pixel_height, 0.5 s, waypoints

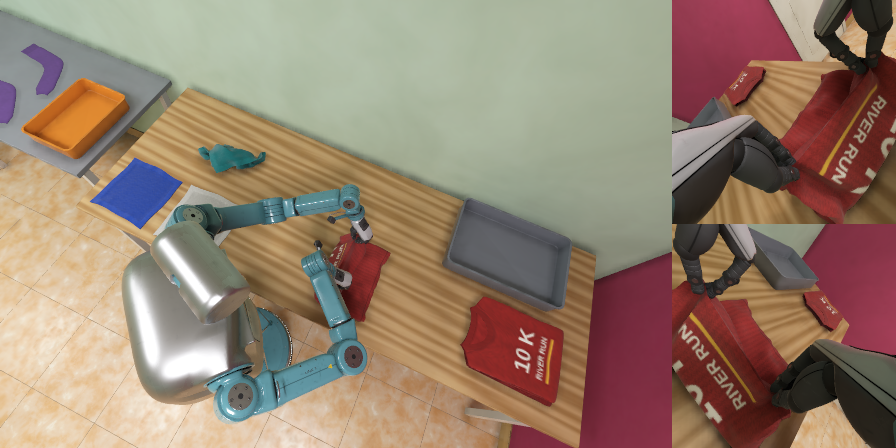R 94 1171 338, -13 99 3, 98 13 -18, 0, tips 11 38 125, 22 48 125, 4 52 126. L 173 1171 512, -11 99 8, -78 -14 61, 0, tips 17 -36 124, 21 -51 126, 7 -50 125. Base. Camera 1296, 7 90 44, 100 -8 0

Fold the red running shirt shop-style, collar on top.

R335283111500500500500t508532485i497480490m501489494 L355239111500500500500t502472487i499519491m498509495
